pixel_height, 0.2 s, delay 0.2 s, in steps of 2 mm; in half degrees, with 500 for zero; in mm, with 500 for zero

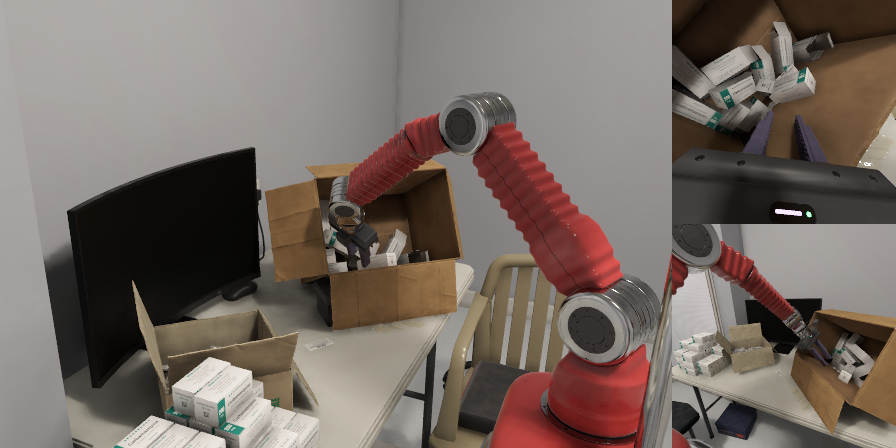R 64 619 1535, 14 78 61, 70 35 -62, 40. Camera 1490, 0 32 95, 100 0 0

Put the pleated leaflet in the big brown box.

R359247453501499500500
